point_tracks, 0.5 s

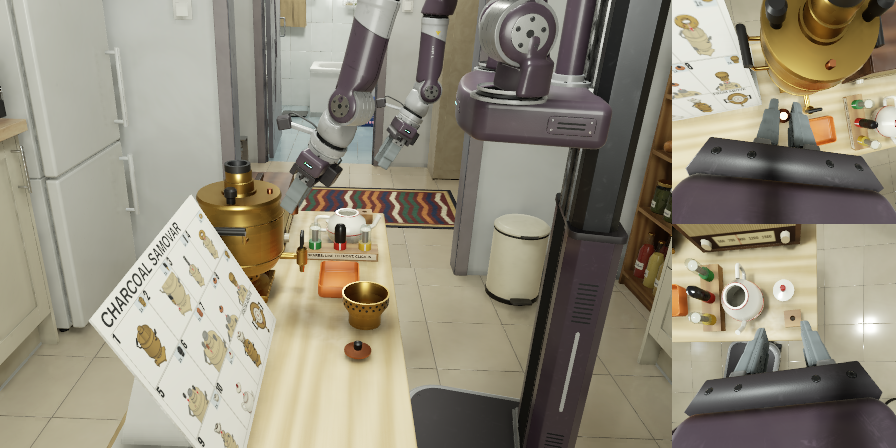R 128 -174 1527, -51 81 28, -11 -39 92, 46. L -84 -42 1059, -49 72 49, 37 -34 86, 17. Base. Camera 608, 2 -92 -38
0: (405.2, 122.4, 1.493)
1: (383.7, 163.4, 1.497)
2: (379.2, 156.7, 1.557)
10: (321.4, 152.3, 1.000)
11: (295.5, 198.3, 1.076)
12: (287.0, 204.3, 1.043)
base: (0.000, 0.000, 0.000)

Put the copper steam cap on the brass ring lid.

0: (405.4, 122.4, 1.494)
1: (383.8, 163.4, 1.497)
2: (379.3, 156.7, 1.557)
10: (304.7, 124.5, 1.039)
11: (280.8, 170.9, 1.113)
12: (275.3, 173.6, 1.096)
